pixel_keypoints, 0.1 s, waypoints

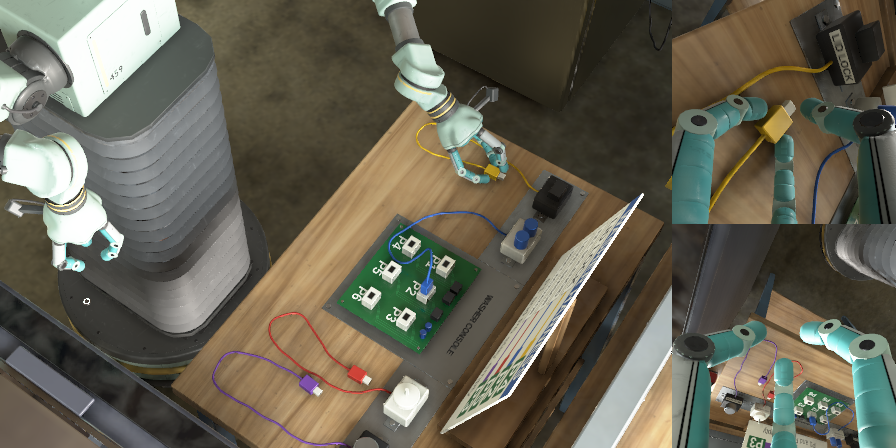R -389 44 1660, 2 53 85, 58 -69 42, 34, tips 0 -26 147, 21 12 147, -21 12 147. L 307 -110 2049, 64 68 36, 56 -10 -82, 33, tips 0 24 146, 22 -12 146, -22 -12 147. Base. Camera 1701, -2 -53 -84

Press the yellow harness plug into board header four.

R237478500242560499267521501t500499500i500500500m500500500 L618350500660414505650417496t500490499i490506498m510506498 B500499500
